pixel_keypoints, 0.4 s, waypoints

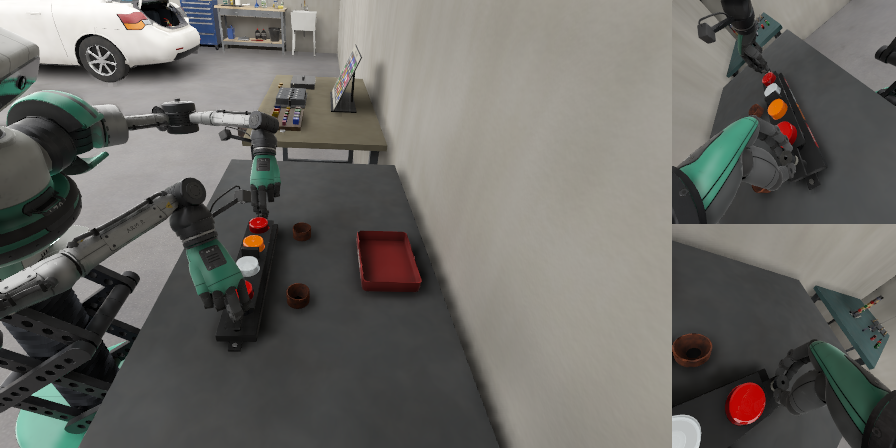R -195 154 641, -4 81 59, 63 48 -61, 16, tips 13 32 124, 24 62 124, 5 63 124, -10 43 56, -22 42 51. L -204 -47 920, -5 81 58, -11 -58 80, 15, tips 15 -33 124, 24 -64 125, 5 -63 125, -10 -43 56, -22 -42 50. Base. Camera 596, 5 -81 -58

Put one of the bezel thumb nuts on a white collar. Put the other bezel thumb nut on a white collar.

R387551497396613497399630496t500499500i500501500m500501500r500499500l501499500 L422413502428469495423475509t501481494i498510497m500510496r500501500l500500500 B500499500
